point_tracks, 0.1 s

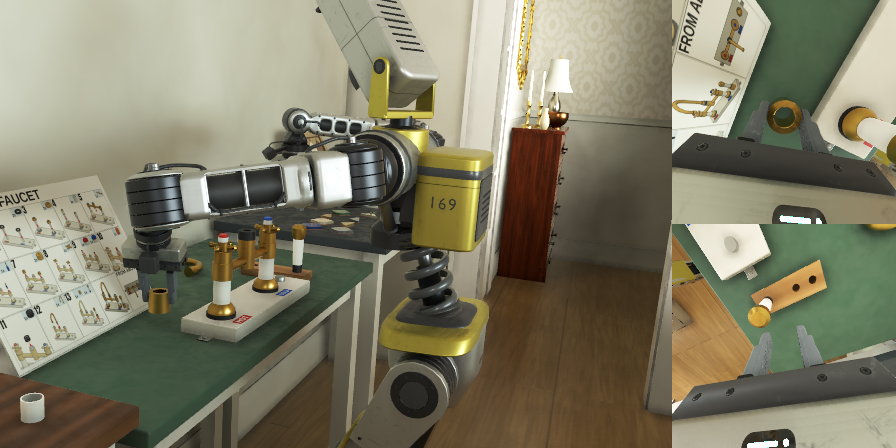R -108 -48 1778, -6 98 21, -85 -16 50, 35. L -346 140 1396, -3 88 47, 100 7 -7, 41. Base. Camera 502, 6 -98 -20
0: (293.9, 156.0, 1.753)
1: (300.9, 205.5, 1.764)
2: (282.7, 202.4, 1.792)
10: (152.9, 241.2, 1.340)
11: (173.8, 295.7, 1.394)
12: (143.2, 293.3, 1.398)
base: (0.000, 0.000, 0.000)

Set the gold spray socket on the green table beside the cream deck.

0: (294.0, 155.9, 1.753)
1: (300.9, 205.5, 1.764)
2: (282.7, 202.3, 1.792)
10: (171.5, 234.3, 1.400)
11: (188.4, 286.5, 1.455)
12: (163.9, 284.6, 1.459)
